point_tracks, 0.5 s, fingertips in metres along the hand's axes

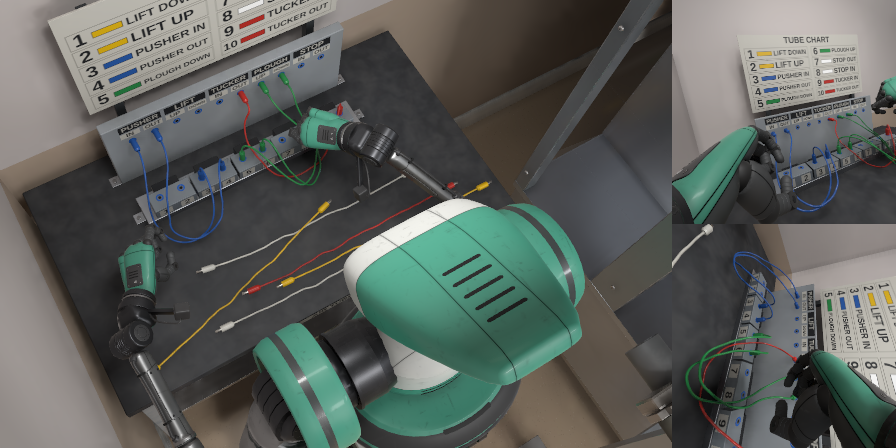R -45 -196 1528, -10 -29 95, -99 -7 -13, 9, tips 17 30 107, 18 64 108, 7 43 74, -10 40 66, -22 39 59. L -323 41 1412, 27 -30 91, 34 92 20, 9, tips 18 -30 106, 18 -65 107, 7 -43 74, -10 -40 66, -21 -39 59. Base. Camera 1492, 7 -40 -91
0: (318.2, 140.1, 1.414)
1: (320.6, 130.0, 1.530)
2: (306.7, 128.8, 1.526)
3 thumb: (0.017, 0.030, 0.107)
4 index: (0.018, 0.064, 0.108)
5 middle: (0.007, 0.043, 0.074)
6 ring: (-0.010, 0.040, 0.066)
7 little: (-0.022, 0.039, 0.059)
10: (135.6, 266.6, 1.302)
11: (170.8, 251.1, 1.415)
12: (165.0, 237.4, 1.409)
13 thumb: (0.018, -0.030, 0.106)
14 index: (0.018, -0.065, 0.107)
15 middle: (0.007, -0.043, 0.074)
16 ring: (-0.010, -0.040, 0.066)
17 little: (-0.021, -0.039, 0.059)
base: (0.000, 0.000, 0.000)

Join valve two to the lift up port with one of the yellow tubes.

0: (313.2, 158.6, 1.416)
1: (324.1, 148.6, 1.531)
2: (310.6, 145.5, 1.530)
3 thumb: (0.017, 0.030, 0.106)
4 index: (0.017, 0.064, 0.108)
6 ring: (-0.010, 0.040, 0.065)
7 little: (-0.021, 0.039, 0.059)
10: (135.5, 288.0, 1.291)
11: (157.4, 282.2, 1.412)
12: (149.7, 269.1, 1.409)
13 thumb: (0.018, -0.029, 0.106)
14 index: (0.017, -0.064, 0.108)
16 ring: (-0.010, -0.040, 0.065)
